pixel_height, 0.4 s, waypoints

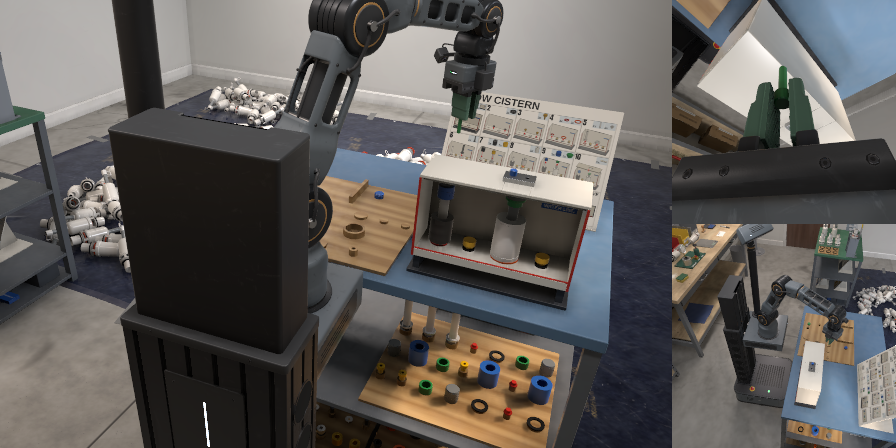R 277 373 1171, -1 100 0, 80 1 60, 13. Base. Camera 701, 2 48 88, 100 -3 0

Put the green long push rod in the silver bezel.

R532137320500458500494 B500500500
